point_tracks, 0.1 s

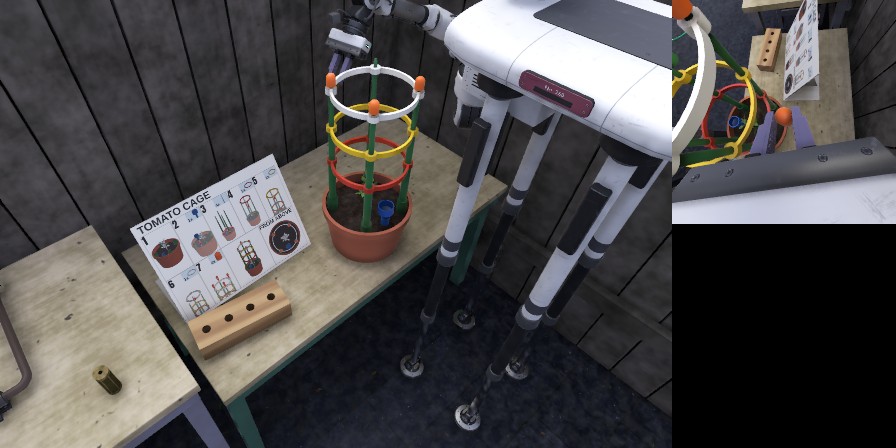R -2 -401 1243, -38 90 21, -81 -43 40, 22. Base. Camera 1153, 0 -67 -74
0: (350.9, 34.7, 1.218)
1: (340.4, 80.1, 1.235)
2: (328.0, 75.4, 1.252)
base: (0.000, 0.000, 0.000)

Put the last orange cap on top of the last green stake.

0: (364.9, 15.9, 1.182)
1: (353.0, 62.3, 1.201)
2: (346.1, 60.3, 1.208)
